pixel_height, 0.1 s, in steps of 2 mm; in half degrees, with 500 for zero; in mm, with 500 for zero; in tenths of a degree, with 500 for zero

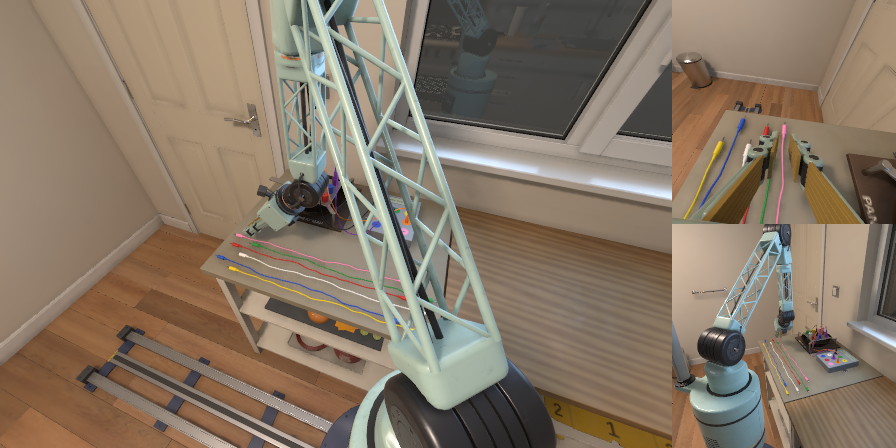R -289 691 672, -65 72 25, 35 0 94, 20. Base. Camera 1560, 0 71 71, 100 0 0

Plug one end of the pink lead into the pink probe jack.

R245229425505498516500 B500500500
